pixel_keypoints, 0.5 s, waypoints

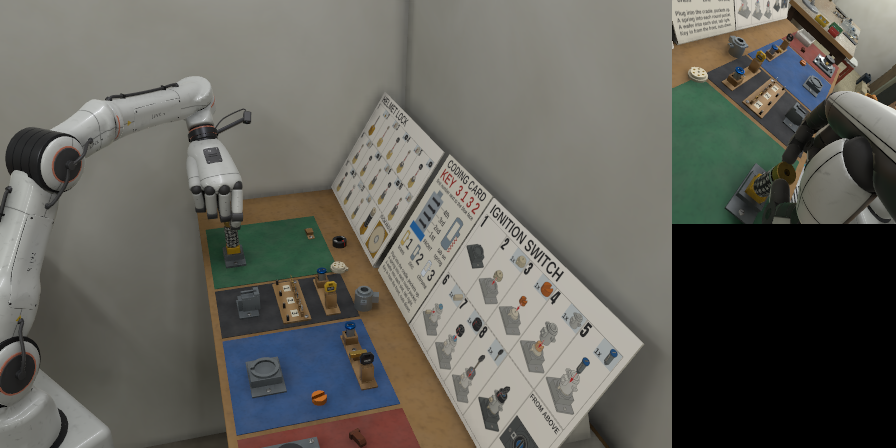R -237 3 1461, 3 89 46, 38 41 -83, 12, tips 25 43 154, 25 88 156, 9 64 89, -14 61 79, -32 60 72. Base. Camera 800, -1 -87 -49

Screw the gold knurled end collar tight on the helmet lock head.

R389426500391495502397505499t500499500i500501499m500499501r500500500l500500500 B500500500
